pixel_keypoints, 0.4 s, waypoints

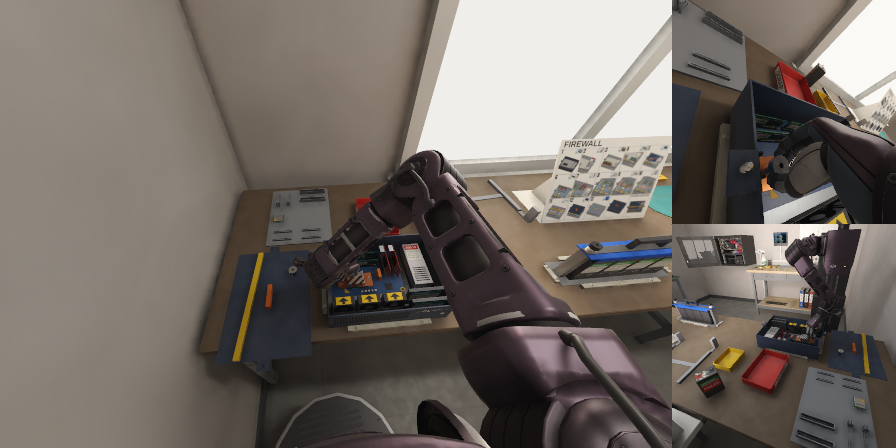R 14 149 672, 0 67 74, 57 -61 55, 18, tips 13 23 104, 20 53 105, 5 54 105, -8 34 53, -18 33 48. Base. Head -12 48. Camera 662, 0 -67 -74

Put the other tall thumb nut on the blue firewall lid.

R505539500504580504503570496t501516495i499493498m500493497r500500498l501501497 B500499500 E501503
